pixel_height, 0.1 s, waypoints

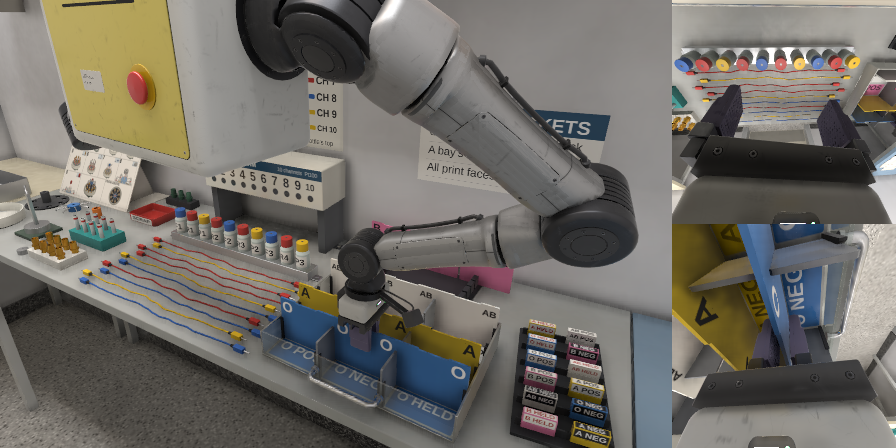R 45 526 649, 0 100 0, -53 0 -85, 16. L -258 299 1138, 8 100 1, 75 -5 -65, 94. Base. Camera 609, -1 41 91, 100 1 0

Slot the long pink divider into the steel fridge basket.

R363331098500500500500 L238148310 B500500500
